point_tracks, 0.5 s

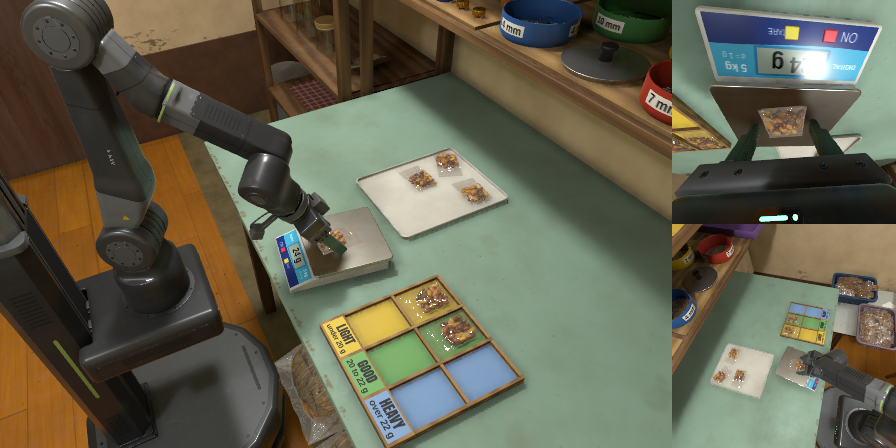R -9 26 1030, 53 44 73, -43 -60 67, 70. Base. Camera 781, -5 -73 -68
0: (297.1, 208.7, 0.943)
1: (340.2, 249.1, 1.000)
2: (322.0, 222.2, 1.061)
base: (0.000, 0.000, 0.000)

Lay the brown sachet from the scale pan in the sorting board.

0: (297.8, 207.4, 0.937)
1: (339.4, 245.6, 0.999)
2: (324.3, 223.4, 1.049)
